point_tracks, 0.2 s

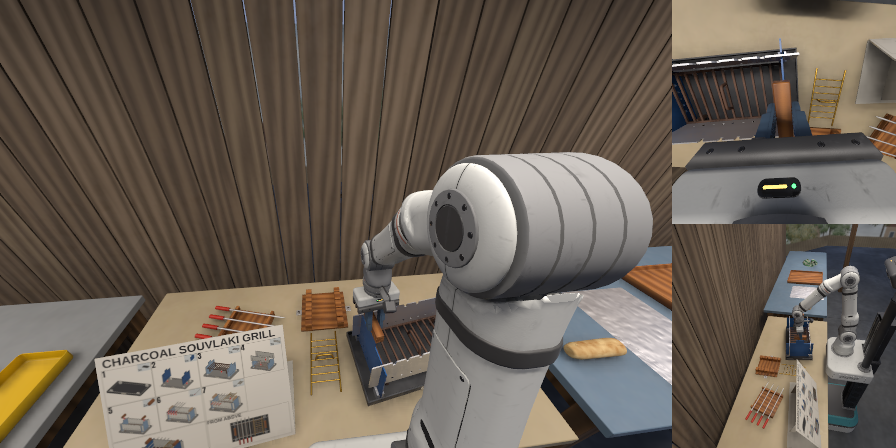R 106 276 618, 3 91 40, -97 13 -21, 21. Base. Camera 800, 0 -84 -54
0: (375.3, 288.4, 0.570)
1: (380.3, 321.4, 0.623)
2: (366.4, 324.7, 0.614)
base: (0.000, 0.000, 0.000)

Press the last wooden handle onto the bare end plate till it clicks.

0: (375.3, 288.4, 0.570)
1: (376.8, 322.2, 0.621)
2: (370.0, 323.8, 0.616)
